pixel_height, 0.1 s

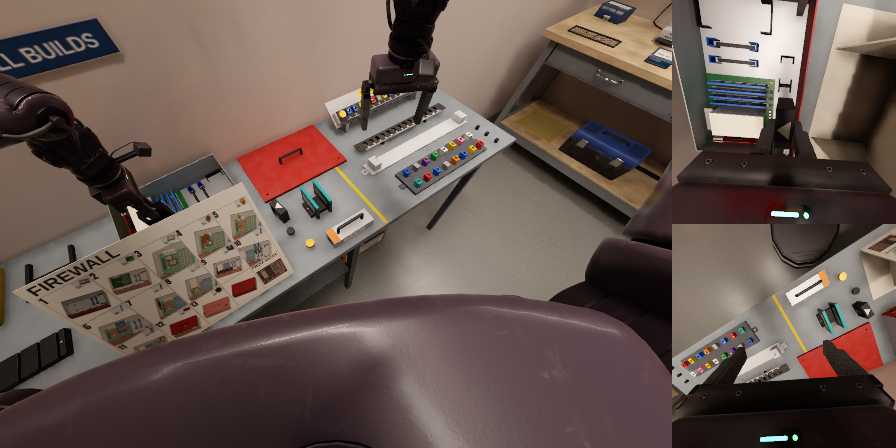R 120 327 440, 0 100 0, -99 0 -17, 110. L -469 491 314, 0 100 0, 62 0 -79, 24. Base. Camera 666, 0 87 49, 100 0 0

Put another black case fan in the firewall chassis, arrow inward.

R390119340500500500500 L157213152500501500495 B500500500
